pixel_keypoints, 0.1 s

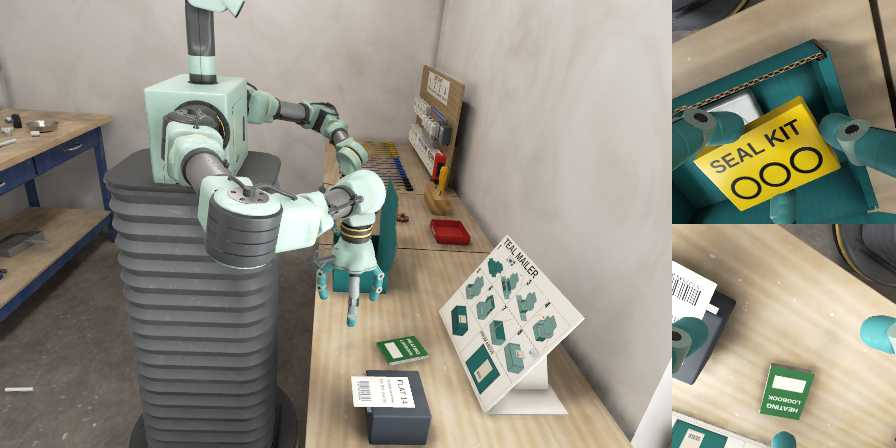R 28 160 907, -6 91 42, -3 -42 91, 100, tips 0 -58 146, 51 29 146, -51 29 147. L 34 15 1422, -6 91 42, -14 -42 89, 53, tips 0 32 146, 30 -18 146, -30 -18 146. Base. Camera 721, 6 -91 -42

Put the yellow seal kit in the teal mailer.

R517538500514641503511592497t500500500i500500500m501500500 L522468467519515464520528472t500498500i483503495m516503496 B500500500
